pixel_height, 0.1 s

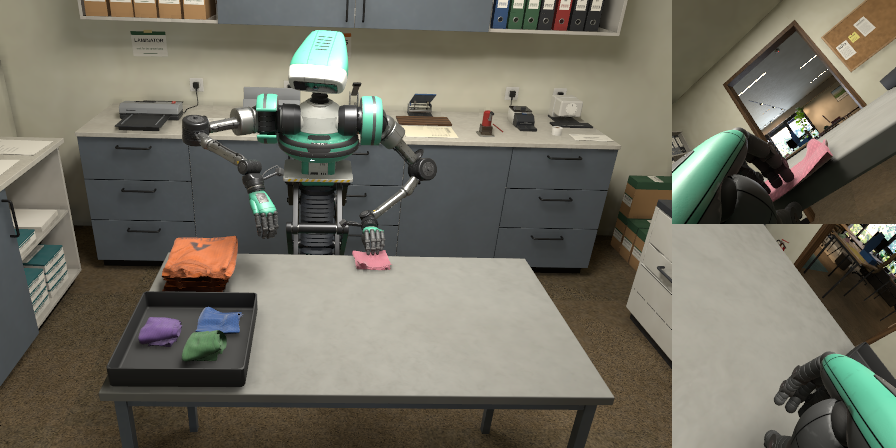R -196 864 1700, 0 100 -1, 52 -1 -86, 26, tips 15 27 124, 21 67 125, 4 68 125, -13 68 122, -27 70 110. L 155 1013 1835, 3 60 -80, -4 80 60, 22, tips 15 -30 123, 21 -66 125, 4 -68 125, -13 -65 122, -28 -67 109. Base. Camera 1012, 1 44 90, 100 -3 0

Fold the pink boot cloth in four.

R267231148500500500499t500500500i500500500m500499500r500500500l500500500 L368252004501500500497t500499501i500503500m500503500r500504500l500503500
